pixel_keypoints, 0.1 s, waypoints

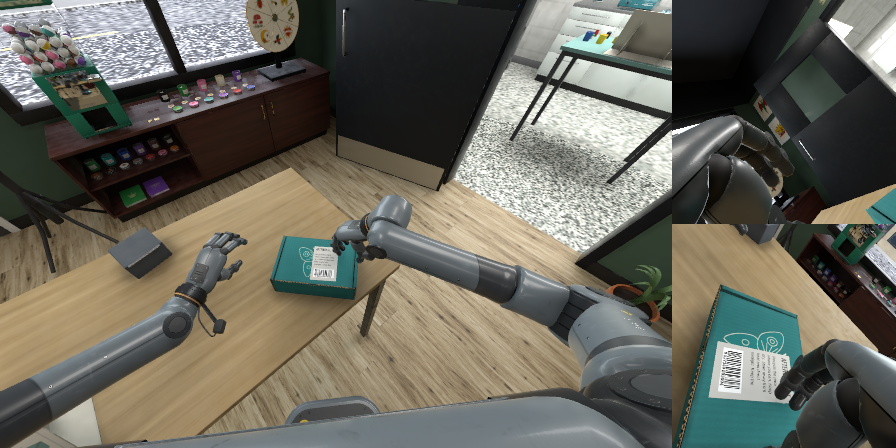R 39 85 706, 7 68 73, -82 -37 43, 46, tips 17 16 123, 26 78 125, 6 78 125, -15 78 121. L -257 76 656, 24 -18 95, -17 96 23, 45, tips 17 -16 124, 26 -77 125, 6 -77 125, -15 -78 121. Base. Head -6 50. Camera 735, 0 -64 -77

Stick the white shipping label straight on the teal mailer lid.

R520493482528545484512530482t500500500i500500500m500500499r500500500 L369565499401556498403526501t500500500i500500500m500501500r500500500 B500500500
